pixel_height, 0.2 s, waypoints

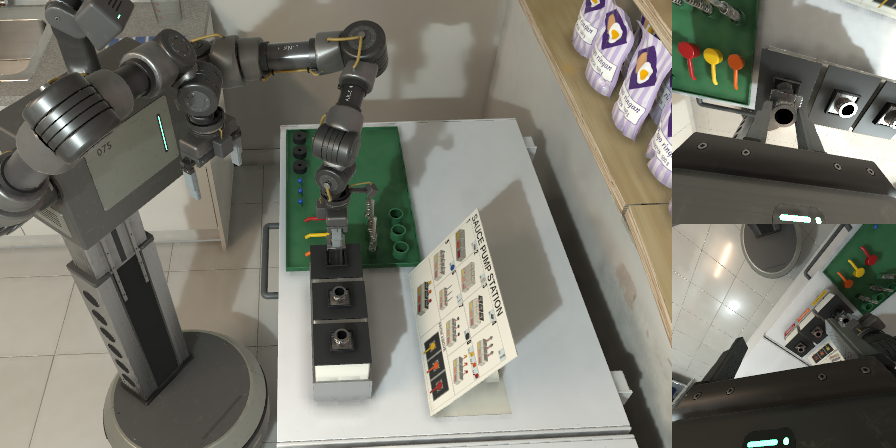R -236 892 944, 0 100 0, 58 0 82, 110. L 2 1177 1037, 0 100 0, 5 0 -100, 33. Base. Camera 1434, 0 74 67, 100 0 0

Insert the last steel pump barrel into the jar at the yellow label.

R215175542 L335246216500500500495 B500500500
